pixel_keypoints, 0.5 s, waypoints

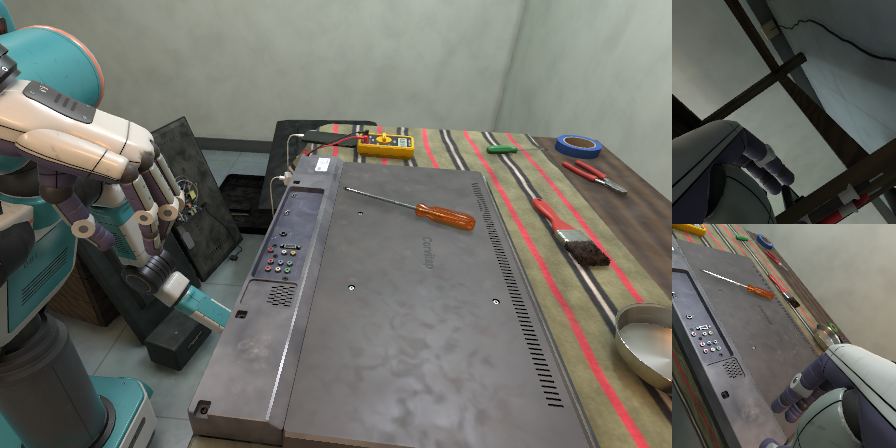R -182 6 358, -3 83 55, 94 -17 31, 24, tips 15 28 122, 21 67 123, 4 68 123, -13 68 119, -27 69 108. L -108 253 1293, 15 -44 89, -99 -10 12, 34, tips 15 -23 122, 21 -72 123, 4 -72 123, -13 -72 119, -27 -74 108. Camera 1193, 3 -83 -55

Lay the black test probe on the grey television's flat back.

R251303500268515502317504498t499500500i500500500m500500500l500500500 L462641547461604544480608543t500500499i500500500m500499500l500500500
